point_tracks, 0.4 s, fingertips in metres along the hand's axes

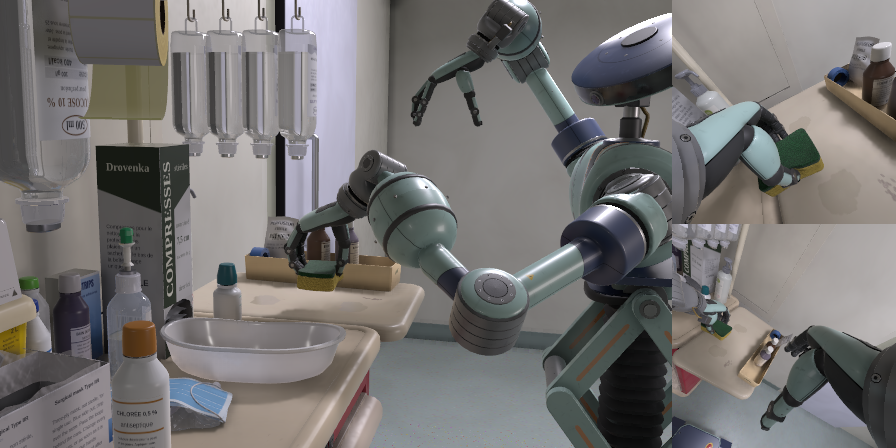R 217 -203 1412, -1 99 16, -97 -5 24, 96, tips 15 -12 123, 21 106 124, 4 106 125, -13 107 122. L -30 74 1286, -5 93 36, 96 15 -24, 51, tips 15 -12 124, 21 -78 125, 4 -78 125, -13 -75 122. Camera 1346, 1 -99 -16
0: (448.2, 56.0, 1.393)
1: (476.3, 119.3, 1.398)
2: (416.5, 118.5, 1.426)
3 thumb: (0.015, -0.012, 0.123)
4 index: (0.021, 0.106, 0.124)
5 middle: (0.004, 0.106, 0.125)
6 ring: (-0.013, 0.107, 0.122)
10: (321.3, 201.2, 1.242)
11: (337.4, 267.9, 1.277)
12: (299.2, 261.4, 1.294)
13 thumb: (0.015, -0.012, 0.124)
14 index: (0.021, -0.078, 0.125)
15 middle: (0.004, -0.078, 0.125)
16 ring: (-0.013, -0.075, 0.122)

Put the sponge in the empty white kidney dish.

0: (448.4, 56.1, 1.392)
1: (476.4, 119.5, 1.398)
2: (416.6, 118.6, 1.425)
10: (307.5, 195.7, 1.152)
11: (320.5, 266.8, 1.190)
12: (287.9, 261.6, 1.201)
13 thumb: (0.015, -0.016, 0.124)
14 index: (0.021, -0.077, 0.125)
15 middle: (0.004, -0.077, 0.125)
16 ring: (-0.013, -0.073, 0.122)
